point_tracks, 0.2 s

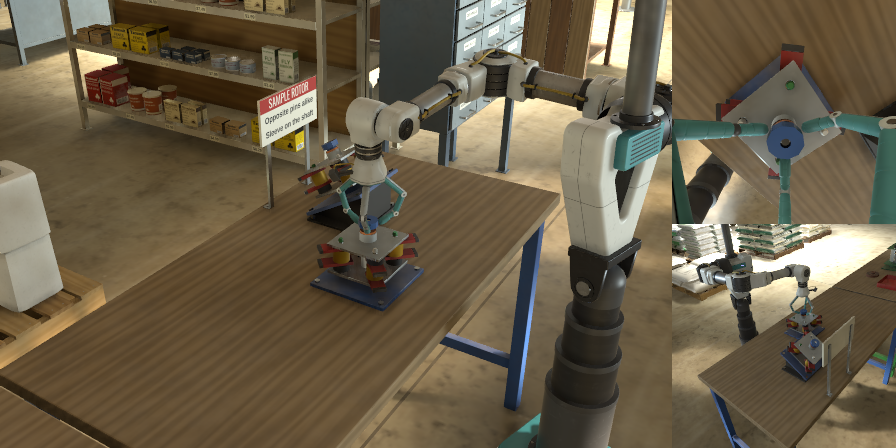R 78 22 1771, 3 86 52, 18 -51 84, 48, tips 0 -30 168, 28 17 172, -25 16 168. Base. Camera 988, -1 -88 -48
0: (367.9, 187.3, 1.709)
1: (366.3, 240.4, 1.742)
2: (370.5, 225.1, 1.799)
3: (0.000, -0.030, 0.168)
4: (0.028, 0.017, 0.172)
5: (-0.025, 0.016, 0.168)
base: (0.000, 0.000, 0.000)

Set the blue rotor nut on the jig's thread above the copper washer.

0: (368.9, 186.5, 1.712)
1: (375.6, 239.2, 1.744)
2: (360.2, 225.9, 1.798)
3: (0.000, -0.031, 0.171)
4: (0.028, 0.016, 0.172)
5: (-0.027, 0.016, 0.170)
